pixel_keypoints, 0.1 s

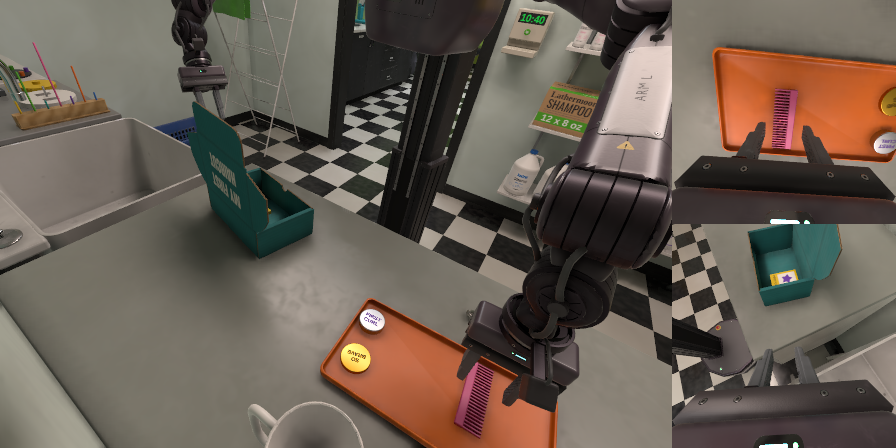R -325 -287 839, 24 96 15, -83 28 -48, 30. L 209 220 439, -9 78 62, -85 -39 36, 52. Base. Camera 475, 9 -78 -62

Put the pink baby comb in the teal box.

R364269500 L678680546617726537667768539 B500500500
